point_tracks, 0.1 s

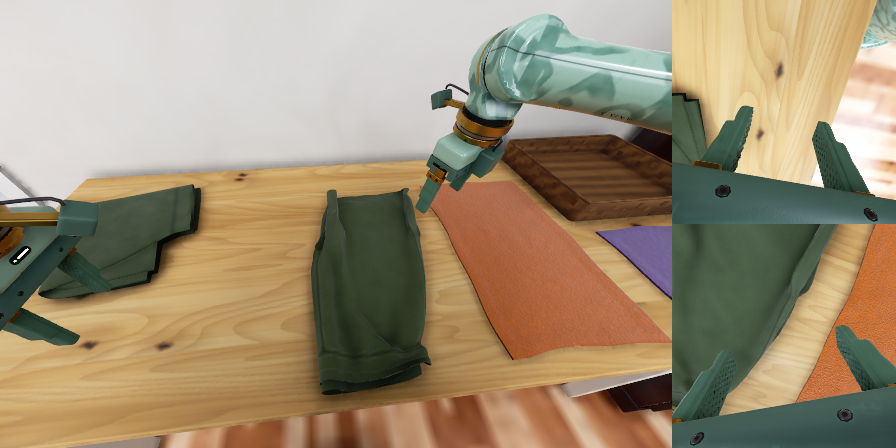R 192 -55 441, -6 61 79, 80 -45 40, 90. L -311 104 294, -1 70 72, 7 72 -69, 55. Base. Head -6 46. Camera 1235, 0 -70 -72
0: (473.8, 133.8, 0.346)
1: (420.2, 205.3, 0.419)
2: (457.9, 181.5, 0.463)
10: (-24.8, 246.2, 0.208)
11: (57.2, 340.3, 0.268)
12: (98.7, 280.6, 0.320)
base: (0.000, 0.000, 0.000)
head: (-0.099, 0.799)

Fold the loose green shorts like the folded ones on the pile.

0: (438.9, 135.8, 0.374)
1: (390.0, 199.1, 0.452)
2: (434.6, 180.3, 0.491)
10: (-25.7, 246.5, 0.207)
11: (56.9, 340.7, 0.267)
12: (98.6, 280.8, 0.320)
